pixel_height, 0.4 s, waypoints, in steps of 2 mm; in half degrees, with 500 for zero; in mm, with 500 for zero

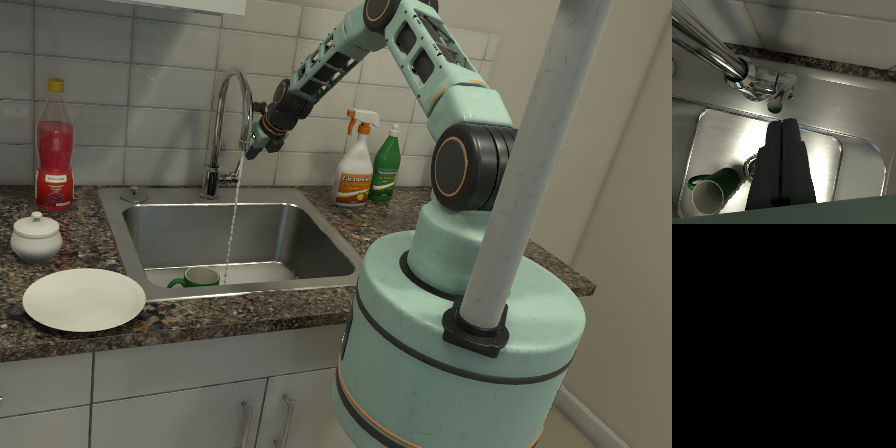R -117 556 1519, -39 85 35, 67 0 74, 0. Camera 1585, 8 41 91, 98 -19 0

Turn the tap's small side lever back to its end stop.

R245157516500500500501
